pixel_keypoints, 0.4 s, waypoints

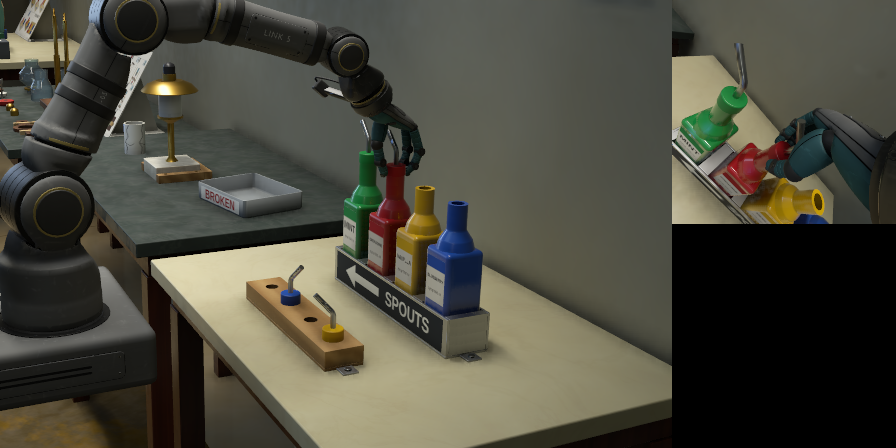R 91 -87 1526, -1 96 29, 86 -14 49, 22, tips 13 21 104, 18 55 105, 3 57 105. Base. Camera 576, 2 -96 -29

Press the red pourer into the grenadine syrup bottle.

R561294498551409500565407496t503522492i499487495m501493498 B500500500
